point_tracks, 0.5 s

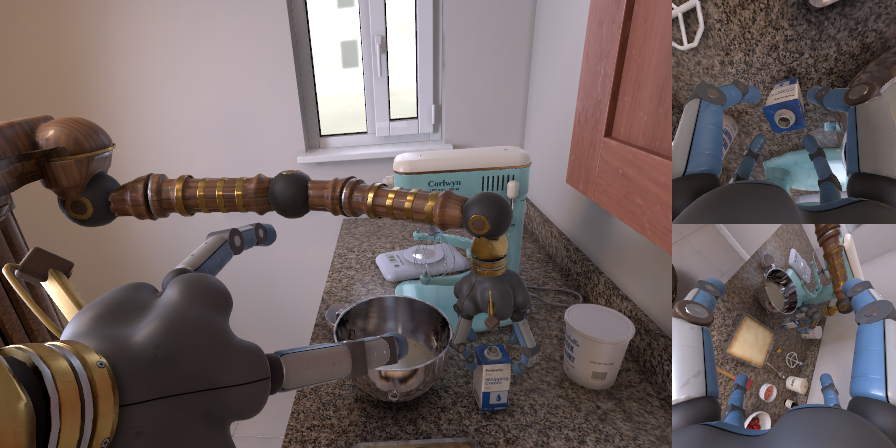R -58 116 337, 33 19 92, 94 -18 -30, 195, tips 0 -110 179, 109 0 179, 0 109 179, -109 0 179. L 308 244 754, 19 91 36, -88 32 -35, 94, tips 0 57 179, 57 0 179, 0 -57 179, -57 0 179. Camera 1586, -10 -92 -38
0: (168.1, 382.5, 0.226)
1: (168.4, 364.4, 0.369)
2: (389.4, 346.2, 0.305)
3: (0.000, -0.110, 0.179)
4: (0.109, 0.000, 0.179)
5: (0.000, 0.109, 0.179)
6: (-0.109, 0.000, 0.179)
10: (489.7, 295.9, 0.712)
11: (470.2, 360.8, 0.734)
12: (513.3, 335.5, 0.775)
13: (0.000, 0.057, 0.179)
14: (0.057, 0.000, 0.179)
15: (0.000, -0.057, 0.179)
16: (-0.057, 0.000, 0.179)

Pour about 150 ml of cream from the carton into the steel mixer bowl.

0: (167.6, 381.7, 0.226)
1: (168.3, 364.1, 0.369)
2: (388.9, 345.6, 0.305)
10: (487.9, 317.5, 0.730)
11: (469.2, 380.3, 0.753)
12: (511.5, 354.4, 0.793)
14: (0.058, 0.000, 0.179)
15: (0.000, -0.058, 0.179)
16: (-0.058, 0.000, 0.179)
